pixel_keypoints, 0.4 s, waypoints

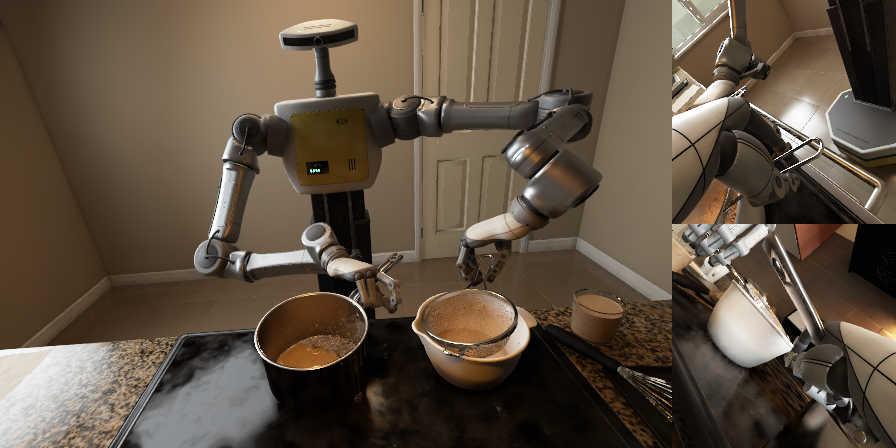R 81 187 646, 27 92 -30, 45 -39 -80, 0, tips 27 91 114, 24 100 114, 6 50 64, -13 44 69. L 295 102 670, 11 91 41, 90 8 -43, 4, tips 16 -38 134, 25 -59 136, 6 -56 135, -11 -64 131. Camera 474, -10 -92 -38

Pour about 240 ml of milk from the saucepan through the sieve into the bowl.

R523554500538643499543641499t502505496i501481494m500502497r500502497 L649493500649574502639572498t498495499i499504499m500500500r500500500
